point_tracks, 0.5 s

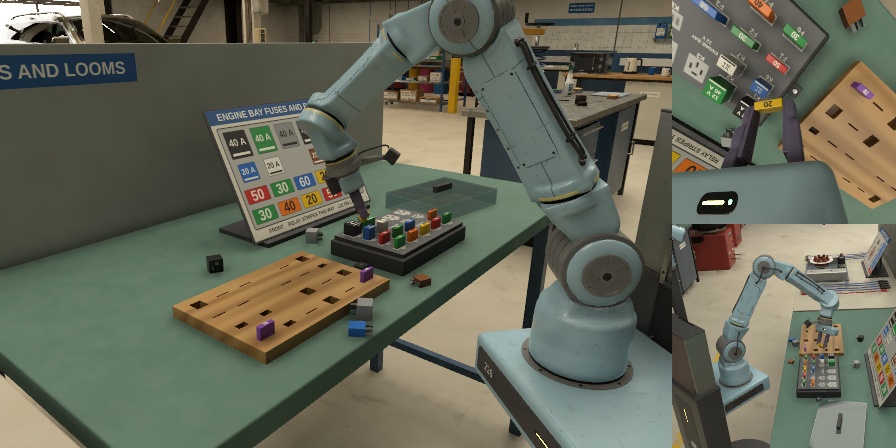R 52 -24 1041, 37 86 36, 16 32 -93, 28. Base. Camera 429, 0 -95 -33
0: (338.6, 154.9, 0.998)
1: (359.0, 206.9, 1.063)
2: (364.2, 214.3, 1.018)
base: (0.000, 0.000, 0.000)

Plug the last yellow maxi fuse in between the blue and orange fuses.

0: (366.5, 152.2, 1.141)
1: (407.2, 192.0, 1.142)
2: (400.5, 196.3, 1.111)
